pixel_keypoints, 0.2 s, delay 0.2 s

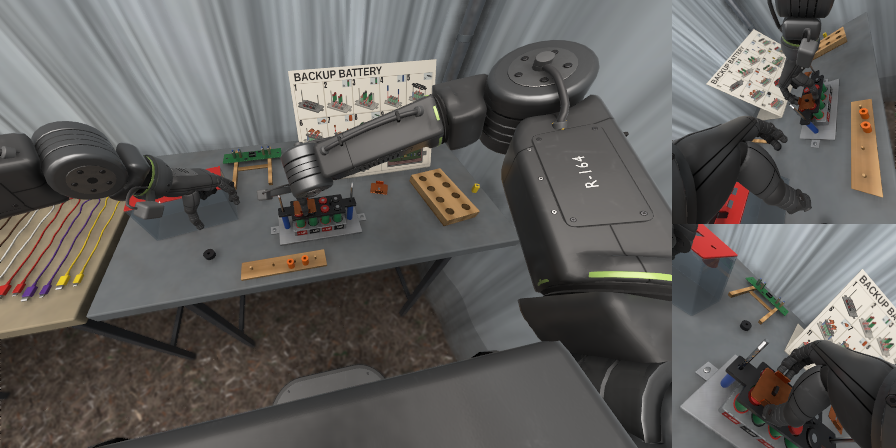R -77 -52 559, -1 60 80, -19 -79 58, 41, tips 13 12 104, 20 65 106, 5 65 105, -8 35 51, -18 34 46. L -235 -26 459, 0 61 79, -56 66 -50, 68, tips 12 1 104, 20 -80 106, 5 -80 105, -9 -34 55, -18 -33 50. Base. Camera 507, 0 -61 -80

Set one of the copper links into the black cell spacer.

R462407501470483497466452505t500497500i500501500m500502500r500500500l500500500 L350405500363499503397460497t500500500i500501500m500500500r500500499l501500499 B500500500
